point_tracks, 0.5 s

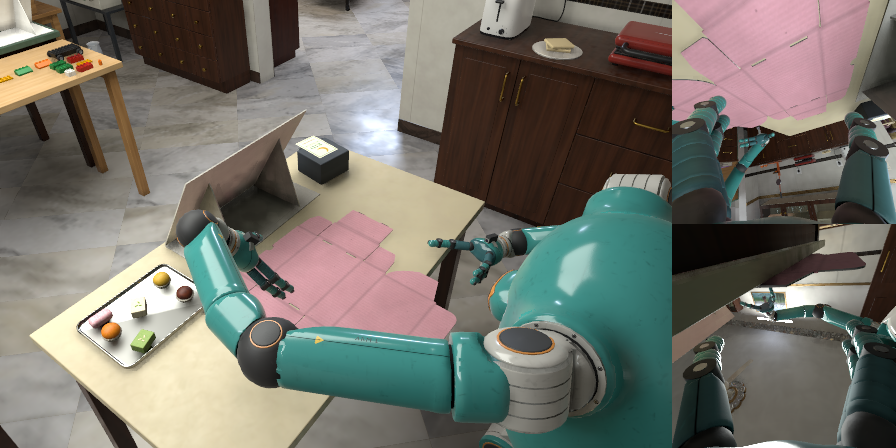R 288 87 1225, -84 16 -52, 53 49 -69, 126, tips 0 -78 144, 12 75 146, -12 75 146. L -138 87 1077, 44 33 84, -44 -73 52, 126, tips 0 78 144, 12 -71 147, -12 -71 147. Base. Camera 897, 1 -77 -64
0: (487.1, 249.3, 1.287)
1: (433.5, 243.1, 1.275)
2: (475.1, 275.7, 1.174)
3: (0.000, -0.078, 0.144)
4: (0.012, 0.075, 0.146)
5: (-0.012, 0.075, 0.146)
10: (236.1, 247.8, 0.977)
11: (257.8, 238.3, 1.115)
12: (283.6, 291.1, 1.039)
13: (0.000, 0.078, 0.144)
14: (0.012, -0.071, 0.147)
15: (-0.012, -0.071, 0.147)
base: (0.000, 0.000, 0.000)

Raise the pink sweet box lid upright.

0: (487.1, 249.5, 1.288)
1: (434.5, 244.2, 1.274)
2: (474.0, 275.2, 1.177)
3: (0.000, -0.070, 0.146)
4: (0.012, 0.064, 0.147)
5: (-0.012, 0.064, 0.147)
10: (239.4, 263.0, 1.040)
11: (252.3, 248.9, 1.176)
12: (291.1, 284.3, 1.118)
13: (0.000, 0.068, 0.146)
14: (0.012, -0.062, 0.147)
15: (-0.012, -0.062, 0.147)
